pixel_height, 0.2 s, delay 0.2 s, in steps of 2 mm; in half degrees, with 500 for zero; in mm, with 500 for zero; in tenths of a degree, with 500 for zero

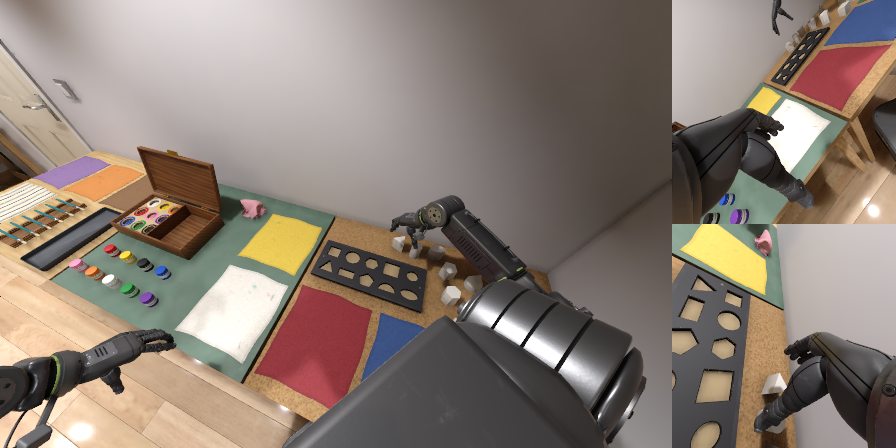R 224 567 479, 10 99 -2, -57 7 82, 81, tips 13 -10 103, 18 89 104, 3 90 105, -11 90 102, -24 88 86. L -389 533 107, 0 100 0, -60 0 -80, 81, tips 13 10 103, 18 -89 104, 3 -90 105, -11 -90 102, -24 -88 86. Base. Camera 1495, 0 72 69, 100 0 0

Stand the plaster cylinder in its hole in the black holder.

R414240464501490510500t500500500i500500500r500500500 L145364481t500500500i500500500m500500500l500500500 B500500500
